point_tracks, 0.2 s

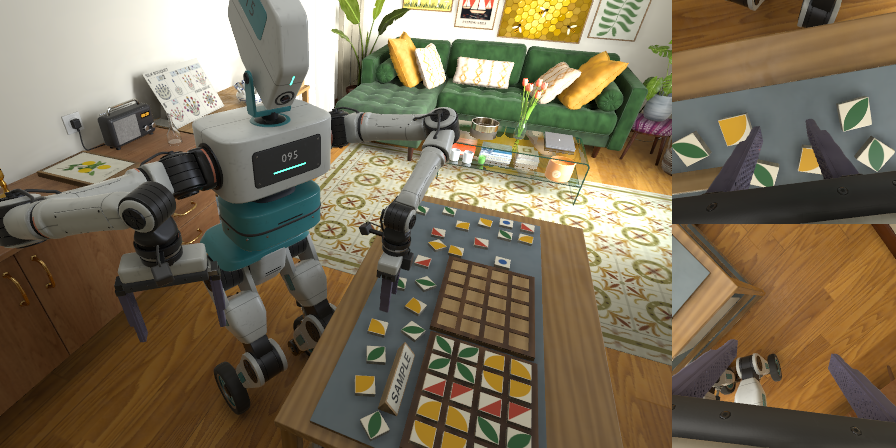R -283 187 735, -2 82 57, -96 14 -23, 128. L 141 198 1063, -2 82 57, 40 -51 76, 61. Base. Camera 818, 2 -82 -57
0: (167.8, 275.8, 0.666)
1: (223.3, 316.5, 0.752)
2: (139.1, 332.5, 0.718)
10: (392.2, 262.5, 0.995)
11: (391.9, 287.2, 1.094)
12: (383.0, 307.2, 1.031)
base: (0.000, 0.000, 0.000)

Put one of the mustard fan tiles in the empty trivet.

0: (168.0, 275.7, 0.666)
1: (223.5, 316.5, 0.752)
2: (139.2, 332.4, 0.717)
10: (396.3, 260.9, 0.993)
11: (392.5, 286.0, 1.091)
12: (390.4, 305.6, 1.031)
